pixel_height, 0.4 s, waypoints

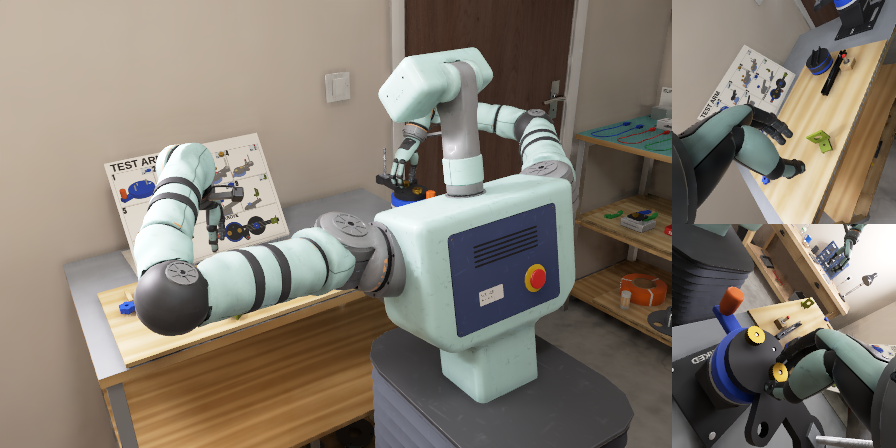R 155 535 1441, -1 100 0, -70 0 -71, 26, tips 14 21 104, 18 60 105, 3 58 105. L -249 462 985, 0 100 0, 8 0 -100, 32, tips 12 -17 105, 20 -62 106, 6 -62 105. Base. Camera 692, -2 41 91, 100 5 0

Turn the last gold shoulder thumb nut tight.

R404182157501400498502t500499500i500501500m500501500 L215239229500500500501t500501500m500500500 B500500500
